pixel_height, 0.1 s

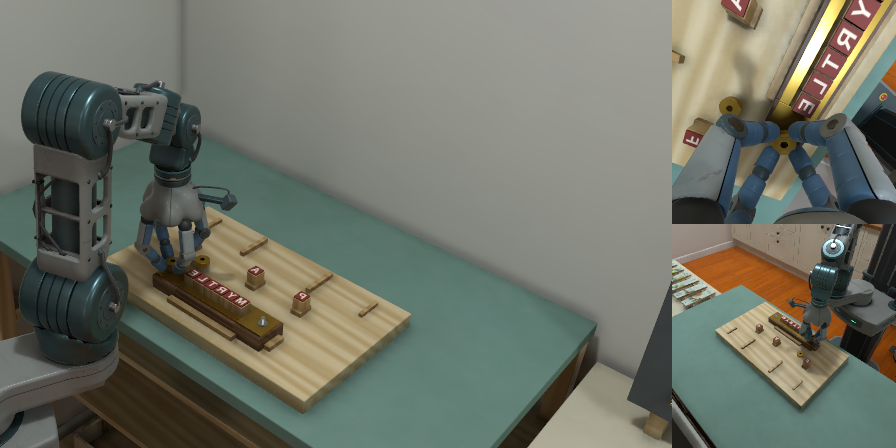R -198 871 1230, 0 100 0, -83 0 -56, 22, tips 0 -20 157, 20 0 157, 0 21 157, -21 0 157. Camera 956, 5 53 85, 100 -10 0

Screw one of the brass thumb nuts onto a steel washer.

R173258085500552500485t500509496i486500493m500484492r515500493
